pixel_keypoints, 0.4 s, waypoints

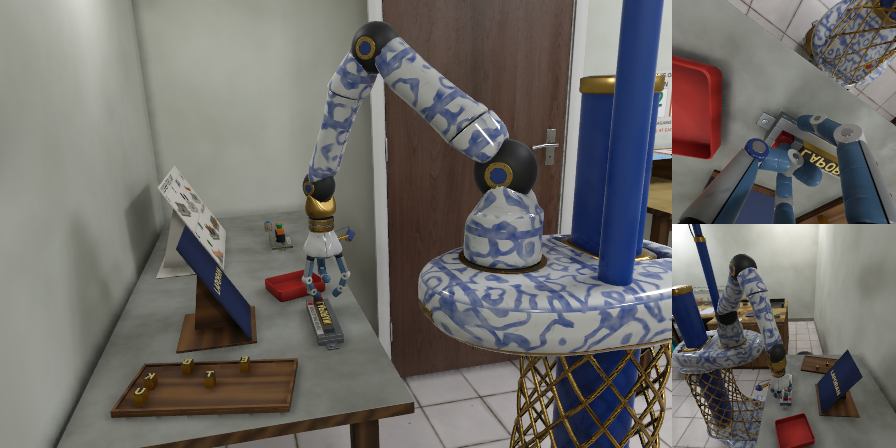R -26 157 1215, 5 97 25, 23 23 -95, 36, tips 0 28 103, 22 13 146, -21 12 146. Base. Camera 523, -5 -96 -27

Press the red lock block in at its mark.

R486532503486597505492611500t500500499i500500500m499501503 B500500500
